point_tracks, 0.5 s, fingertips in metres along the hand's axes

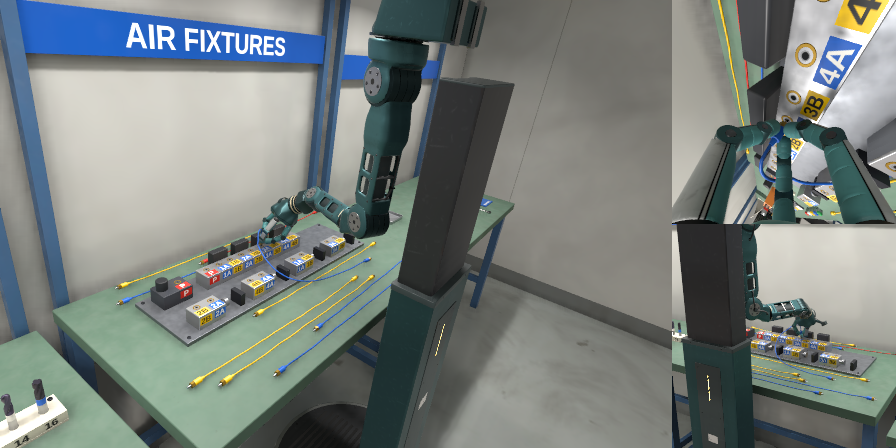R -238 49 1393, -63 74 24, 51 63 -59, 9, tips 0 -14 152, 8 4 150, -13 7 152. Base. Camera 730, 12 -90 -41
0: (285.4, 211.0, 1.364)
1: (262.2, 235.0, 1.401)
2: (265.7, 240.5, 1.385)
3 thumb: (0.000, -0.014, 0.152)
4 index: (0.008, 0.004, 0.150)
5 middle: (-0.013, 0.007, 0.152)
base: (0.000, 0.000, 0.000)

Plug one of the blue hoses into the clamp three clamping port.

0: (284.5, 211.7, 1.364)
1: (261.9, 236.5, 1.399)
2: (264.3, 240.4, 1.387)
3 thumb: (0.000, -0.010, 0.151)
4 index: (0.007, 0.004, 0.150)
5 middle: (-0.009, 0.004, 0.150)
